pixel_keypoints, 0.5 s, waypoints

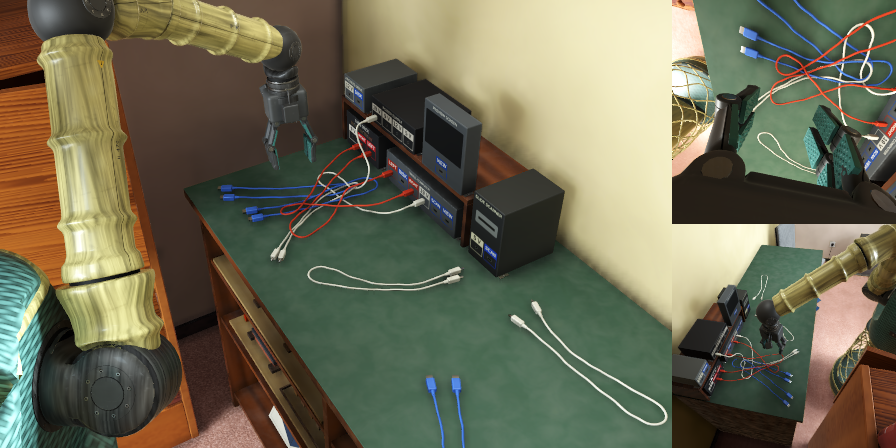R -93 -145 1585, 7 84 53, 95 -22 22, 66. Base. Camera 1862, -3 -78 -62

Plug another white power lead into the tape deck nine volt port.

R442409506425480518464489494
